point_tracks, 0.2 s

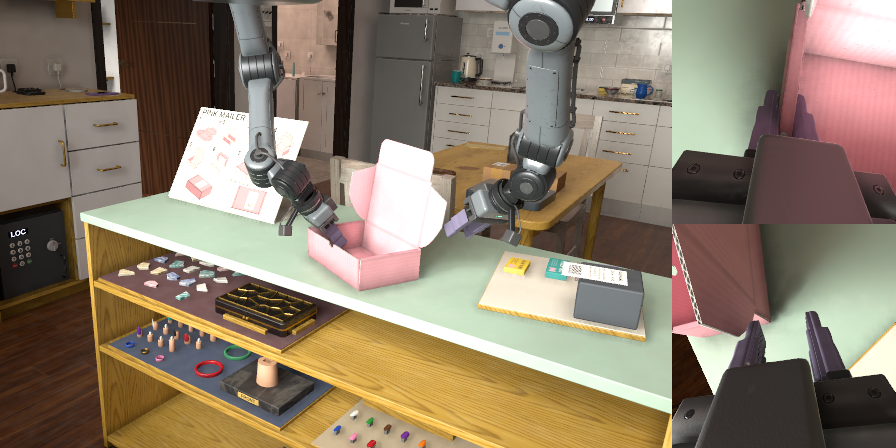R 259 12 1271, -49 46 74, 85 6 53, 42. L 5 39 1470, 50 66 56, 48 32 -82, 14. Base. Camera 509, 4 -95 -30
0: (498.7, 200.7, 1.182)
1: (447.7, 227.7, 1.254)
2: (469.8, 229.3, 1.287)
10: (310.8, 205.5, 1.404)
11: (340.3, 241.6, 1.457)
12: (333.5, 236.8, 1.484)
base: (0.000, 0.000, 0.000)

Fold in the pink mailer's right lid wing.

0: (492.4, 200.1, 1.184)
1: (442.0, 227.1, 1.256)
2: (464.2, 228.8, 1.289)
10: (310.5, 208.0, 1.403)
11: (339.1, 242.3, 1.463)
12: (334.4, 238.7, 1.482)
